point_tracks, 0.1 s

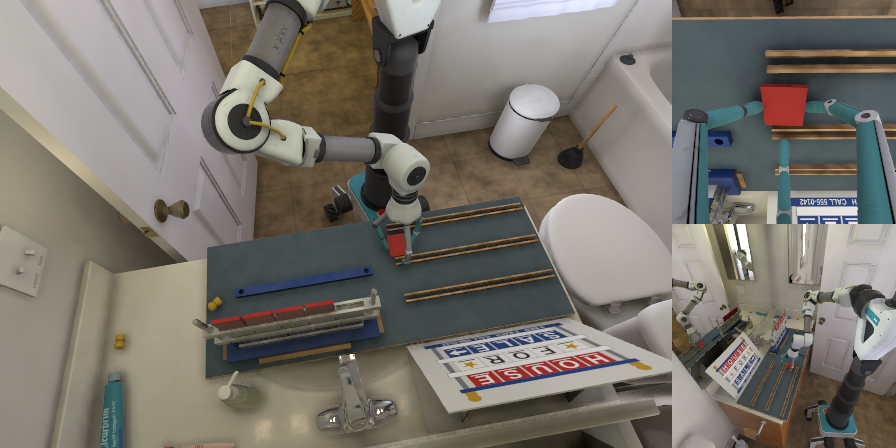R 177 71 990, 8 67 74, 92 23 -31, 63, tips 0 -38 200, 33 19 200, -32 19 199. Base. Camera 945, -5 -47 -88
0: (401.5, 219.3, 0.901)
1: (384.6, 244.9, 1.003)
2: (413.9, 252.4, 0.977)
3: (0.000, -0.038, 0.200)
4: (0.033, 0.019, 0.200)
5: (-0.032, 0.019, 0.199)
base: (0.000, 0.000, 0.000)

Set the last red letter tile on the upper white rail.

0: (409.0, 219.3, 0.900)
1: (391.8, 245.1, 1.002)
2: (420.6, 252.2, 0.977)
3: (0.000, -0.037, 0.199)
4: (0.032, 0.018, 0.199)
5: (-0.033, 0.019, 0.199)
